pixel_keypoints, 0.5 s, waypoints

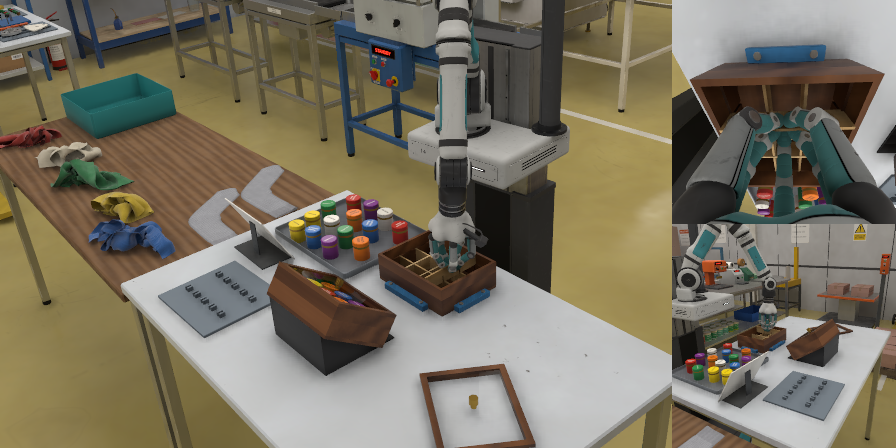R 269 94 1809, 6 83 55, -94 -14 31, 5, tips 0 -13 146, 12 -5 145, 6 8 148, -5 7 147, -9 -2 148. Base. Camera 1044, -10 -87 -48

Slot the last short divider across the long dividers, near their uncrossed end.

R614495501616559501609557500t499512493i489508492m486482485r512483486l520506486 B500500500
